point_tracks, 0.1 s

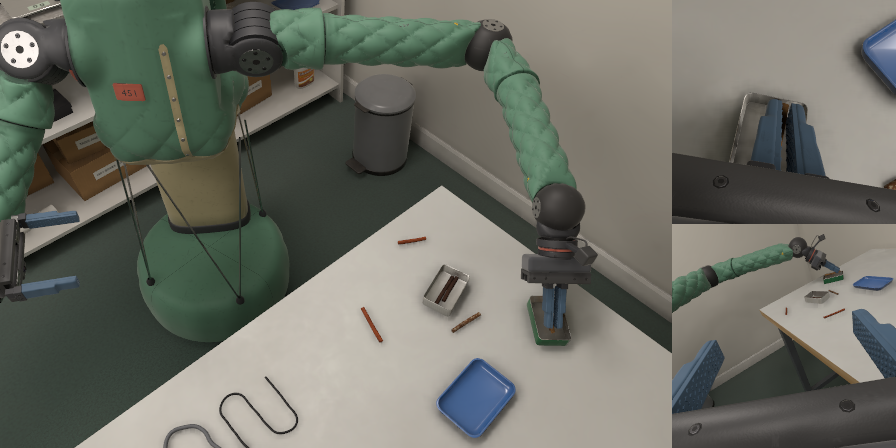R -411 38 860, 96 -15 22, 24 81 -53, 110. L 399 178 1022, -1 100 8, -100 -1 1, 6. Camera 949, 0 -63 -77
0: (-16.8, 260.5, 0.833)
1: (69.3, 214.0, 0.894)
2: (68.6, 284.5, 0.825)
10: (555.2, 255.0, 1.013)
11: (545.0, 319.8, 1.022)
12: (559.4, 320.0, 1.022)

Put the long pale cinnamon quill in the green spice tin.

0: (-17.1, 260.0, 0.833)
1: (69.1, 213.6, 0.894)
2: (68.2, 284.0, 0.825)
10: (554.3, 262.0, 1.022)
11: (544.3, 326.2, 1.032)
12: (558.9, 326.4, 1.031)
